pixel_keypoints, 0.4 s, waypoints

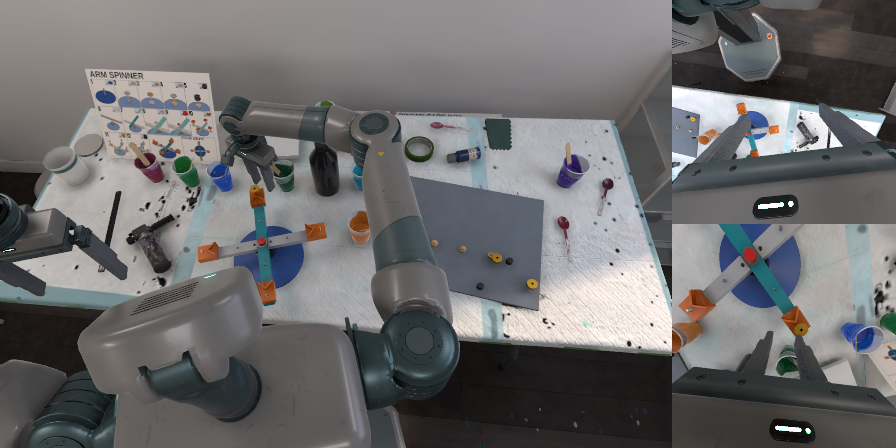R -205 -118 1180, 8 50 86, -83 -45 34, 40. L -430 92 696, 7 51 86, -98 19 -3, 128. Base. Camera 1098, -7 -51 -86

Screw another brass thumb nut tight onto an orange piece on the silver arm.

R481401469497447474476439469 L195530500200593500289567500 B500500500
